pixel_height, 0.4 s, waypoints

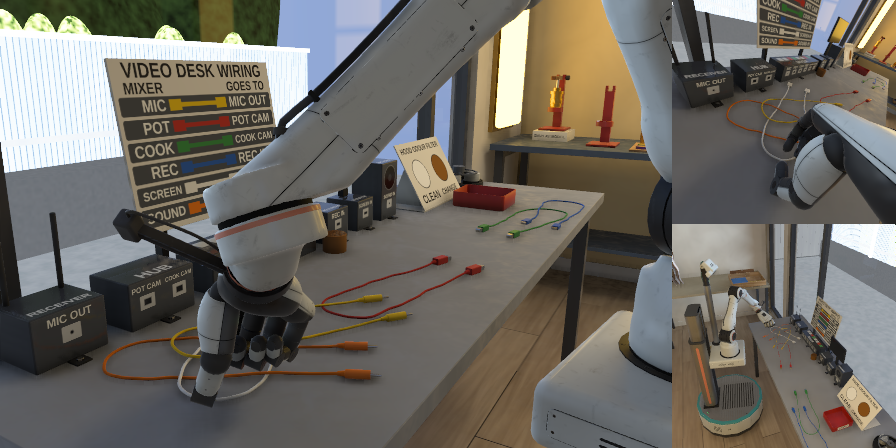R -138 346 606, -30 95 5, 12 -1 99, 9, tips 25 45 154, 25 89 156, 9 61 105, -14 57 94, -30 56 85. Base. Camera 372, 0 25 97, 100 0 0

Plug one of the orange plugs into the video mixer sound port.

R212400000499496491501t499500500i500500500m500500500l501500499 B500500500
